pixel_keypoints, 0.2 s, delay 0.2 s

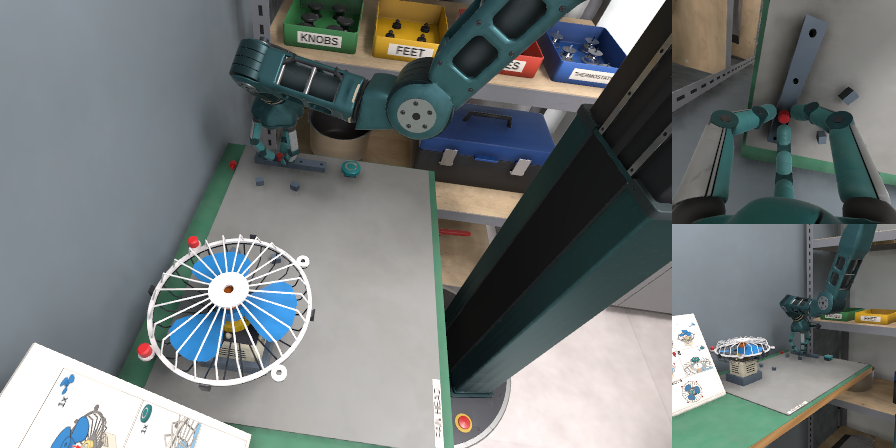R -121 -151 813, -8 63 77, -34 71 -61, 21, tips 0 -20 152, 16 9 152, -16 9 152. Base. Camera 578, 8 -63 -77

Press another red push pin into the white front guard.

R441321501446388496440400506t500508501i494497501m506497501 B500500500
